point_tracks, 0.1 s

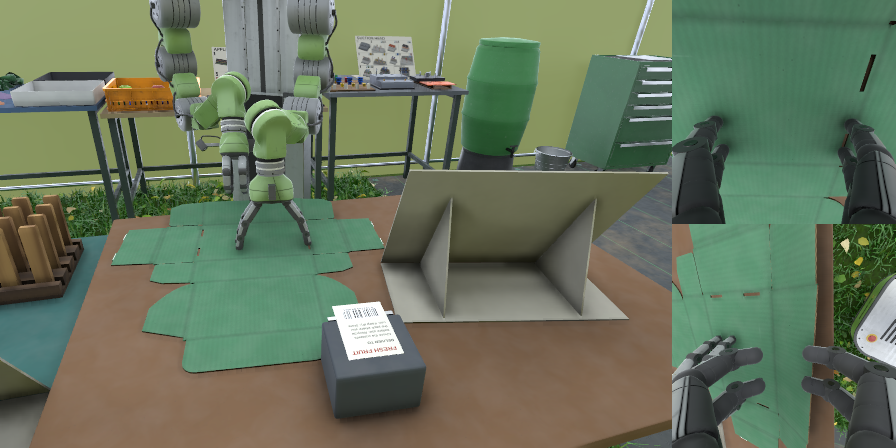R -245 -73 1059, 4 100 6, -17 -5 98, 38, tips 18 -28 130, 18 26 131, -18 26 132, -18 -28 131. L -139 33 957, -1 94 33, 98 -6 18, 126, tips 19 75 146, 18 -76 146, -18 -74 147, -18 74 147. Base. Camera 486, 3 -89 -45
0: (233.4, 144.3, 1.052)
1: (235.4, 193.1, 1.030)
2: (236.6, 193.5, 1.087)
3: (0.018, -0.028, 0.130)
4: (0.018, 0.026, 0.131)
5: (-0.018, 0.026, 0.132)
6: (-0.018, -0.028, 0.131)
10: (270.1, 185.7, 0.917)
11: (305.1, 235.9, 0.970)
12: (239.1, 240.0, 0.944)
13: (0.019, 0.075, 0.146)
14: (0.018, -0.076, 0.146)
15: (-0.018, -0.074, 0.147)
16: (-0.018, 0.074, 0.147)
base: (0.000, 0.000, 0.000)

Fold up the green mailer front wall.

0: (234.2, 153.7, 1.071)
1: (236.4, 202.9, 1.063)
2: (237.4, 199.9, 1.122)
4: (0.018, 0.028, 0.132)
5: (-0.018, 0.028, 0.131)
6: (-0.018, -0.029, 0.131)
10: (270.8, 193.5, 0.927)
11: (304.2, 242.9, 0.979)
12: (241.3, 246.9, 0.955)
13: (0.018, 0.056, 0.152)
14: (0.018, -0.055, 0.153)
